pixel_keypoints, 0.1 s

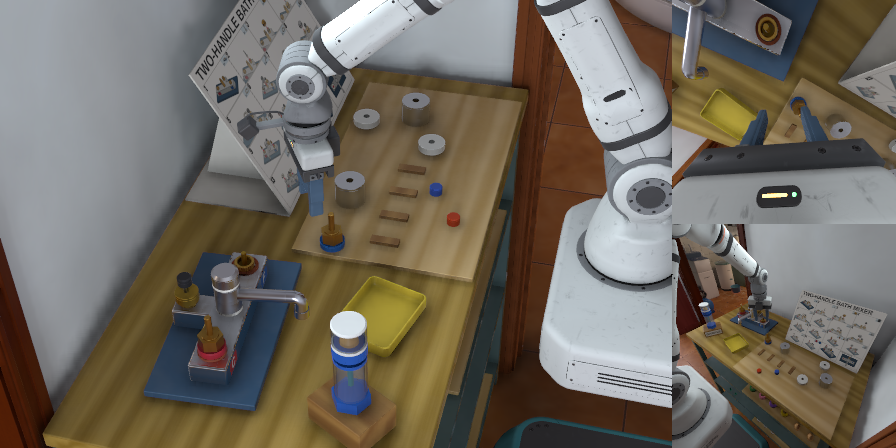R -38 -42 1709, 3 76 65, -29 -62 73, 48. Camera 1230, -3 -76 -65

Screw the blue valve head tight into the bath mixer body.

R483364521499473524473441518
